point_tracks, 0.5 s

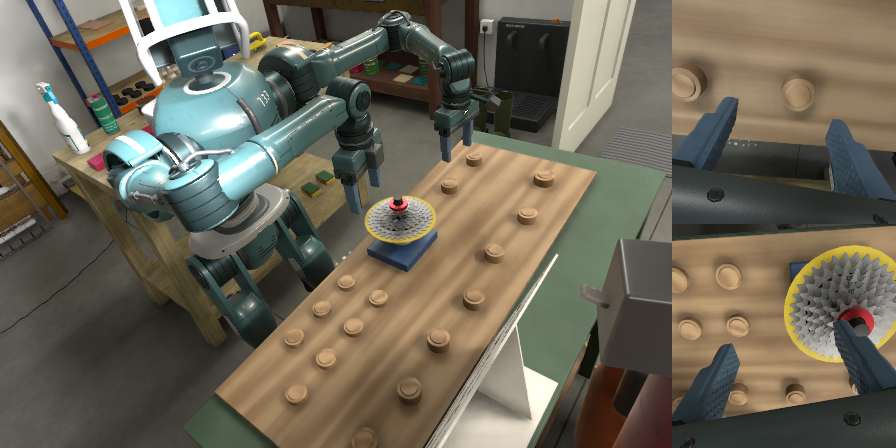R 58 -59 916, 18 74 65, 49 -64 59, 76. L 295 -183 1131, 18 75 64, -72 54 -43, 71. Base. Camera 774, -17 -74 -65
0: (355.3, 141.1, 0.838)
1: (353.3, 208.2, 0.887)
2: (375.1, 178.7, 0.944)
10: (455.6, 102.9, 1.054)
11: (444.4, 156.8, 1.111)
12: (467.2, 139.1, 1.151)
base: (0.000, 0.000, 0.000)

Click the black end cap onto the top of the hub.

0: (330.2, 143.6, 0.803)
1: (328.6, 213.9, 0.851)
2: (353.8, 181.9, 0.911)
10: (455.5, 102.9, 1.053)
11: (444.4, 156.8, 1.111)
12: (467.2, 139.0, 1.150)
